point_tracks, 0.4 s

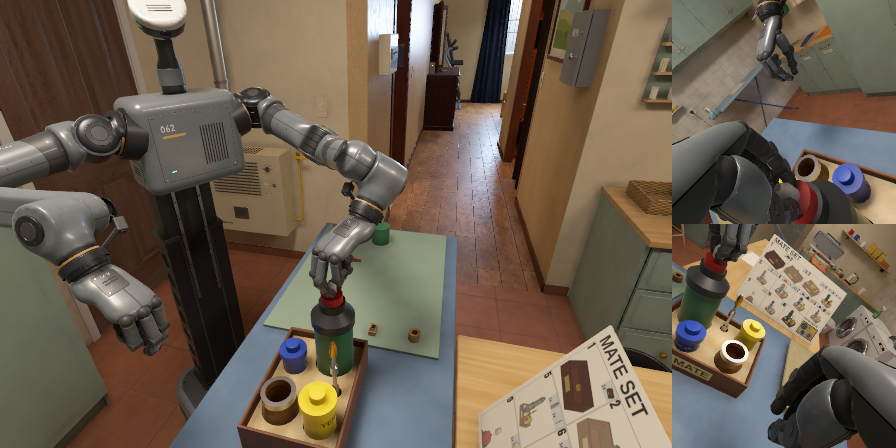R -298 184 580, 4 89 45, 89 17 -42, 5, tips 16 36 124, 24 58 125, 6 58 125, -13 40 66. L -7 115 682, -4 93 38, 73 -23 64, 9, tips 17 -34 124, 25 -61 124, 6 -58 124, -14 -42 57. Base. Camera 663, -4 -89 -46
0: (125.1, 276.7, 0.525)
1: (142.7, 336.3, 0.585)
2: (153.3, 341.2, 0.574)
3: (0.016, 0.036, 0.124)
4: (0.024, 0.058, 0.125)
5: (0.006, 0.058, 0.125)
6: (-0.013, 0.040, 0.066)
10: (333.4, 225.0, 0.637)
11: (336.9, 281.6, 0.691)
12: (325.5, 286.9, 0.672)
13: (0.017, -0.034, 0.124)
14: (0.025, -0.061, 0.124)
15: (0.006, -0.058, 0.124)
16: (-0.014, -0.042, 0.057)
base: (0.000, 0.000, 0.000)

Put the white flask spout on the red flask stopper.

0: (125.1, 277.4, 0.525)
1: (142.7, 336.9, 0.585)
2: (153.4, 341.8, 0.574)
3: (0.017, 0.036, 0.124)
4: (0.025, 0.058, 0.125)
5: (0.006, 0.057, 0.125)
6: (-0.013, 0.041, 0.067)
10: (333.3, 226.0, 0.638)
11: (336.5, 282.5, 0.692)
12: (325.4, 287.6, 0.674)
13: (0.017, -0.033, 0.124)
14: (0.025, -0.063, 0.124)
15: (0.006, -0.059, 0.124)
16: (-0.013, -0.042, 0.057)
